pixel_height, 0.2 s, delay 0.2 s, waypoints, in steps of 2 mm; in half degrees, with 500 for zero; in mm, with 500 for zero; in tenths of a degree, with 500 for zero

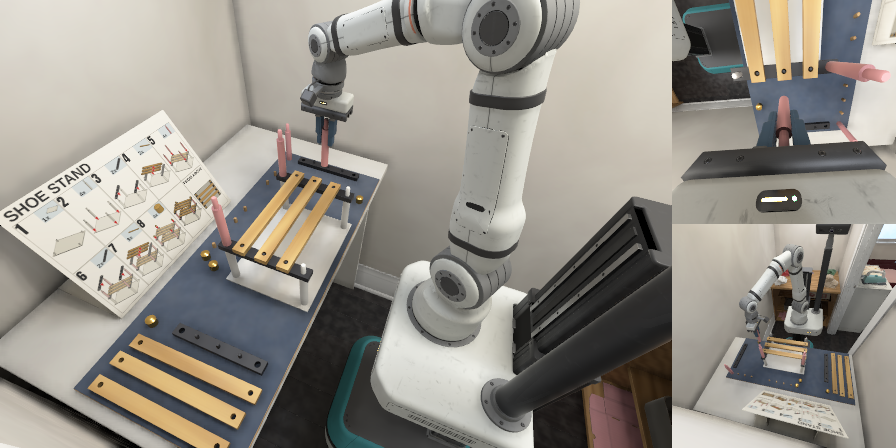R 1 461 706, 0 100 1, -93 -1 37, 18. Base. Camera 1572, 4 74 67, 100 -6 0

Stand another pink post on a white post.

R348146570501500499492 B500500500
